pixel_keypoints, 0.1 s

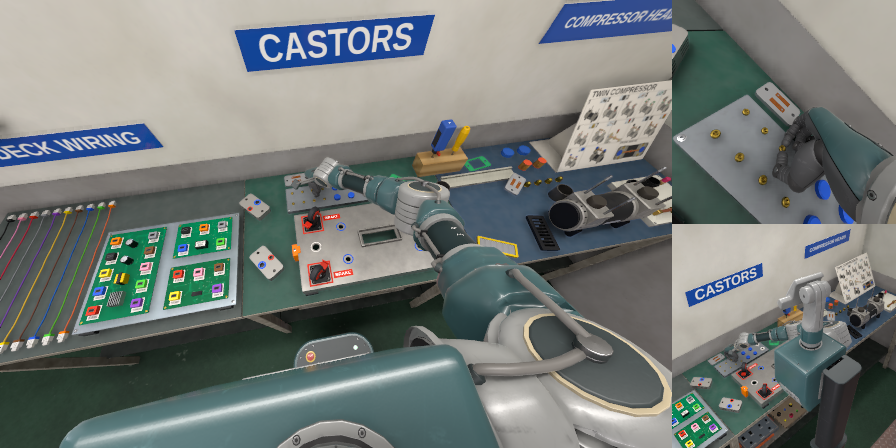R -91 -131 894, -5 52 86, -43 -78 45, 2, tips 18 32 106, 19 54 107, 6 43 71, -10 40 64, -21 39 57. Base. Head -10 60. Camera 718, 0 -50 -87

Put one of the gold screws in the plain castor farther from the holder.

R475416499476450502475448496t500500500i500500500m500500500r500500500l500500501 B500500500 E501500
